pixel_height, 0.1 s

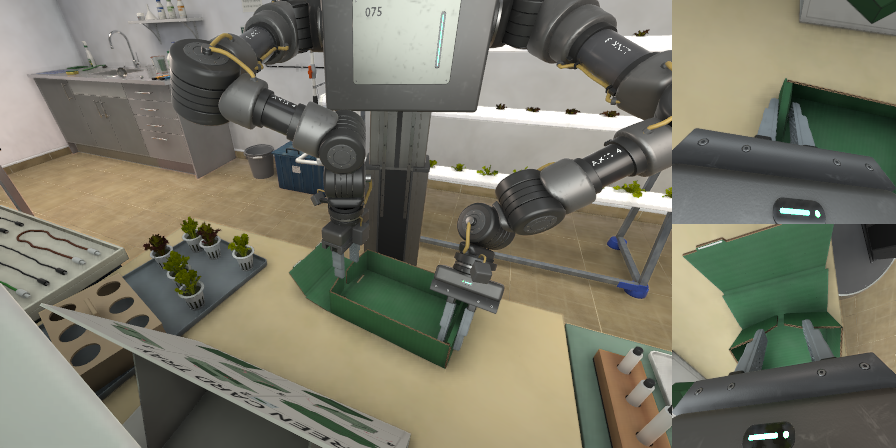R 5 463 536, 0 100 1, 55 0 84, 50. L 182 492 358, -32 80 -50, -84 1 55, 17. Base. Camera 533, -2 55 83, 100 4 0

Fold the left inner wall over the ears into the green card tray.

R347266063500500499502 L450340035499501502492
